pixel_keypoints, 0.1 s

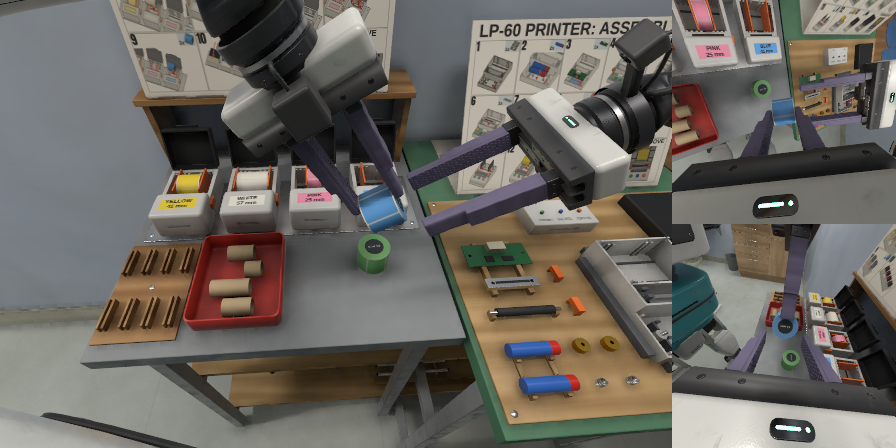R 107 -29 366, -86 37 34, -7 -75 66, 66. L 42 -35 352, 50 55 68, 87 -37 -34, 40. Base. Head 12 49. Camera 427, 0 -66 -75

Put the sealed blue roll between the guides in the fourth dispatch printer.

R712385488611496487590422490 L489303574553417578515440559 B500500500
